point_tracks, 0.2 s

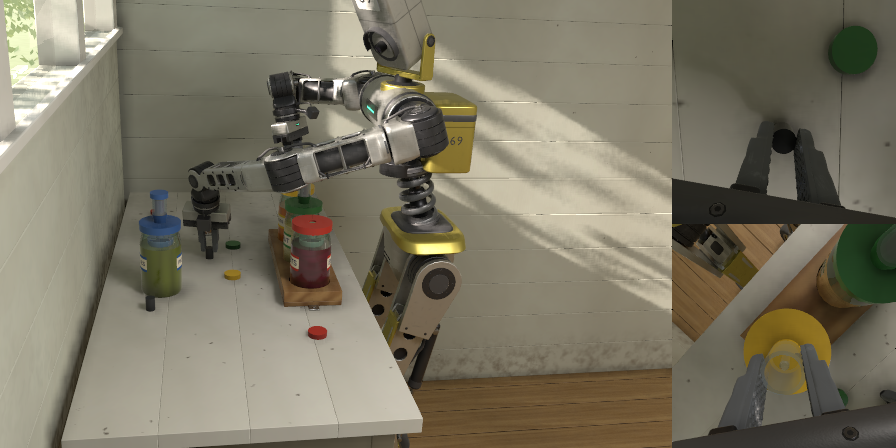R -98 -148 1888, 19 95 24, -39 30 -87, 29. L -323 56 1874, -4 82 58, 100 7 -4, 19. Base. Camera 750, 5 -94 -34
0: (287.3, 119.3, 1.859)
1: (300.9, 163.2, 1.910)
2: (292.4, 167.6, 1.867)
10: (205.4, 206.1, 1.805)
11: (216.0, 245.6, 1.874)
12: (200.9, 244.6, 1.875)
base: (0.000, 0.000, 0.000)

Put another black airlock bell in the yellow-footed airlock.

0: (287.3, 118.6, 1.859)
1: (298.5, 163.7, 1.896)
2: (295.0, 165.5, 1.879)
10: (205.9, 206.5, 1.806)
11: (215.7, 245.9, 1.874)
12: (202.5, 245.0, 1.875)
